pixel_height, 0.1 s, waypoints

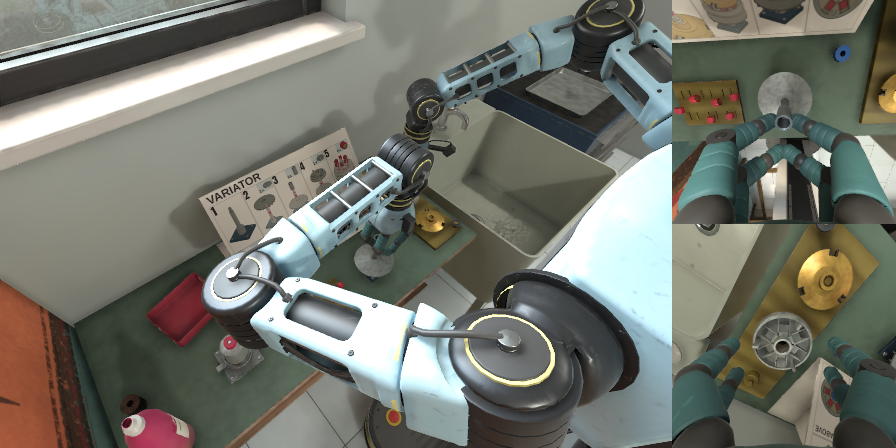R 184 596 625, 0 100 -1, -25 -1 -97, 91, tips 19 -54 131, 19 54 131, -19 54 131, -19 -54 131. L 107 569 405, -2 100 -1, 81 2 59, 11, tips 19 13 130, 19 -14 130, -19 -5 127, -19 5 127. Base. Camera 684, 1 78 63, 100 -1 0

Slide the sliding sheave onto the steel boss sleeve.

R403185068501501500501t500499500i500500500m500500500r500500501 L382249095500500500489t500481491i500532480m500522486r500478486 B500500500
